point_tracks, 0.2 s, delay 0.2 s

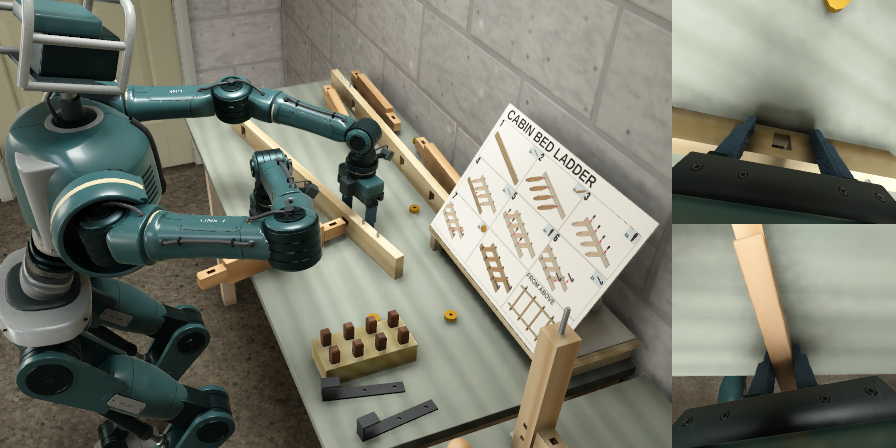R -128 54 1467, 0 80 60, 55 51 -67, 23. L 49 -13 1562, -4 81 59, 55 51 -67, 75. Base. Camera 964, 0 -80 -60
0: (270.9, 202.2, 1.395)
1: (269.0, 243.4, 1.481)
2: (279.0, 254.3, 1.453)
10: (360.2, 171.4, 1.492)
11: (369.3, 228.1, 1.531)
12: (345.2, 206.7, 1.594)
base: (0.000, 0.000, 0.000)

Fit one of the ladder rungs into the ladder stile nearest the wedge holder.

0: (275.6, 199.9, 1.399)
1: (276.1, 244.0, 1.478)
2: (280.8, 249.0, 1.465)
10: (360.2, 171.2, 1.492)
11: (369.3, 227.9, 1.530)
12: (345.2, 206.5, 1.594)
